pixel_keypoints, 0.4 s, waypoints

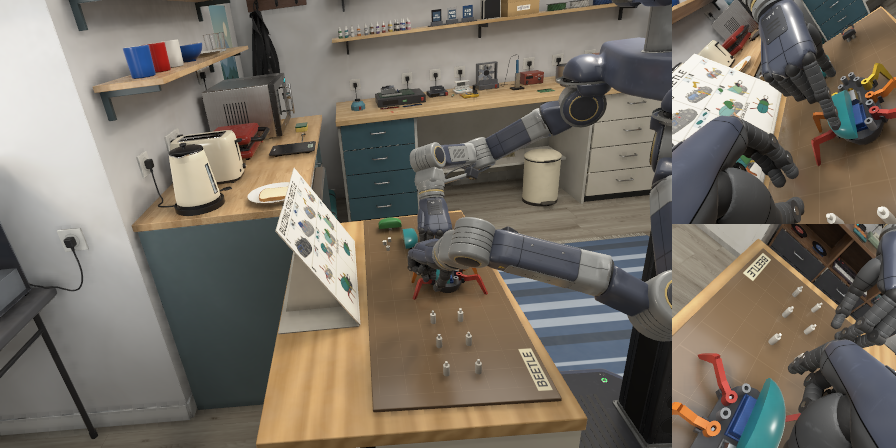R 257 73 1105, 12 89 44, -6 45 -89, 70, tips 15 -11 123, 15 105 124, 6 43 71, -10 41 61, -22 39 56. L 207 120 966, 3 77 63, 33 59 -74, 16, tips 15 -31 124, 23 -62 125, 6 -62 125, -10 -40 66, -21 -39 60. Base. Camera 1480, -12 -90 -42

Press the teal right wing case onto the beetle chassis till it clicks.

R590448558588500556593526554t500500500i500500500m500500503r500500504l501500503 L602519500601593498591573503t500500499i500500500m500499501r500500500l501500500 B500500500
